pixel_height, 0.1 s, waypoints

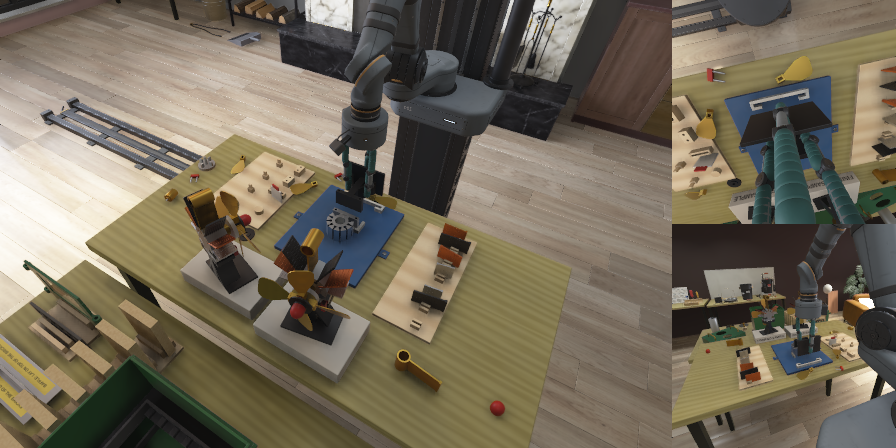R 69 653 750, 1 100 -1, 100 -1 0, 44. Base. Camera 745, 1 73 69, 100 -1 0

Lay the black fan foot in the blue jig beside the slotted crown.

R359186086500501500489
